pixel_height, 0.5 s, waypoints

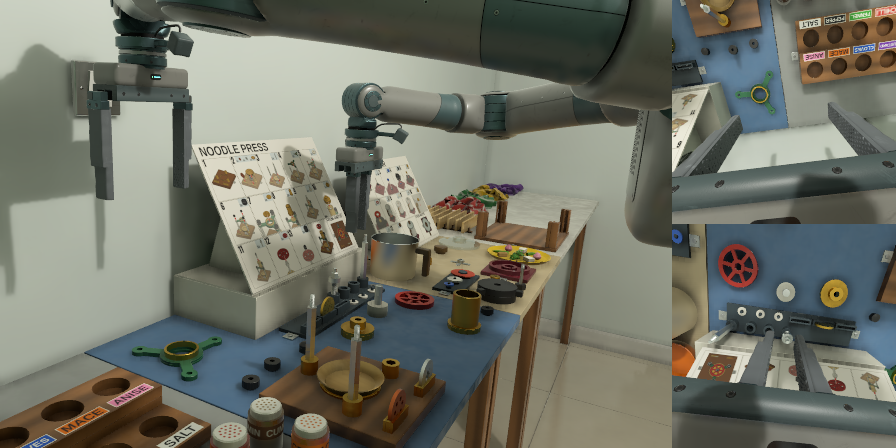R 56 260 1148, 0 100 -1, -49 -1 -87, 30. L -268 136 794, 0 100 0, -49 0 -87, 128. Base. Camera 449, 1 22 98, 100 -5 0

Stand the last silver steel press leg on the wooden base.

R366218175501500500500 L145184313 B500500500
